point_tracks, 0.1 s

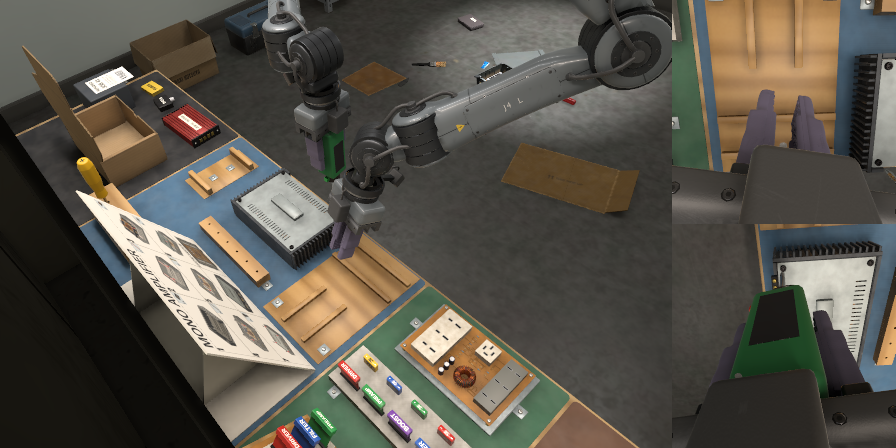R -16 -132 993, 7 67 74, -66 59 -47, 46. L 11 42 946, -23 76 60, -50 -63 60, 17. Base. Camera 868, -7 -66 -75
0: (320.7, 100.3, 0.904)
1: (338.1, 144.4, 1.008)
2: (314.9, 162.9, 0.977)
10: (358.7, 193.1, 0.874)
11: (336.1, 239.5, 0.957)
12: (346.6, 252.9, 0.935)
base: (0.000, 0.000, 0.000)

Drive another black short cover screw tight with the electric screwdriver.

0: (318.7, 98.5, 0.906)
1: (334.8, 144.0, 1.008)
2: (314.9, 159.9, 0.981)
10: (358.5, 193.1, 0.874)
11: (336.1, 239.6, 0.957)
12: (346.6, 253.0, 0.935)
